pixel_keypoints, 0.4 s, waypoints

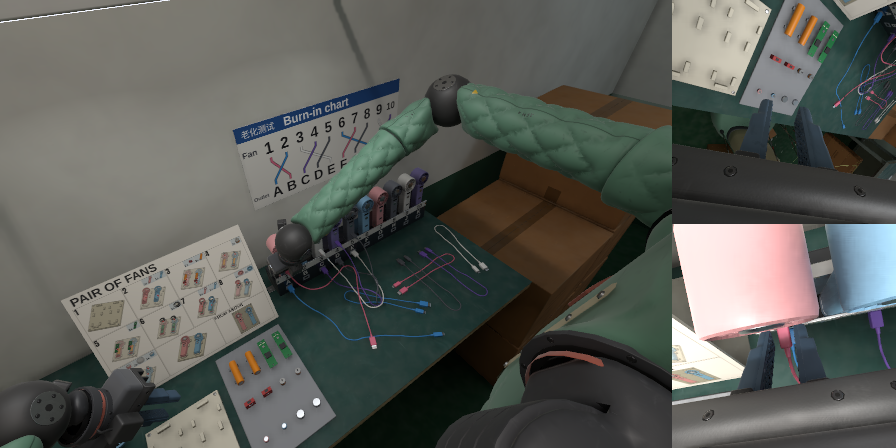R -144 131 958, -21 42 88, 82 -41 40, 21. L -292 311 562, 36 38 85, 51 -84 16, 24. Base. Camera 842, -5 -75 -66

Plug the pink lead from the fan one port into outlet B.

R458543445450566458463559453 L262781498338751498322787498 B500500500
